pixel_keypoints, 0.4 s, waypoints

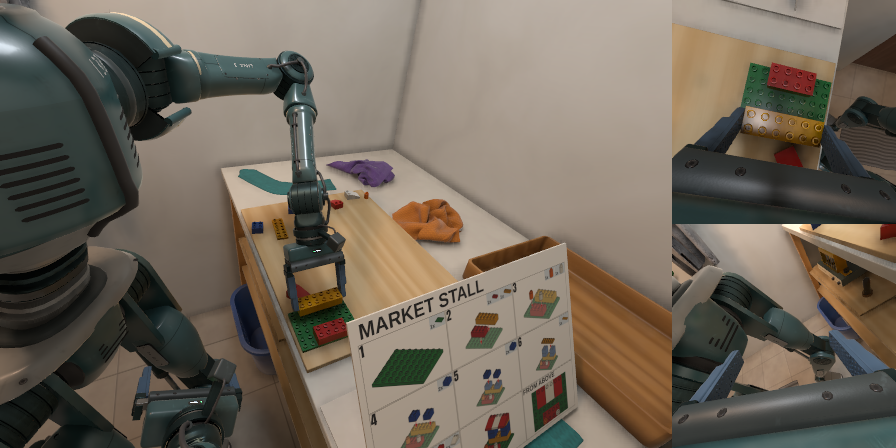R -239 245 512, -45 -14 88, 86 18 47, 110. L -36 153 659, 11 97 20, -91 18 -38, 94. Base. Camera 1361, 8 -82 -57

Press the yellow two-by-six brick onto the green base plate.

L475532513458623516503604508 B500500500
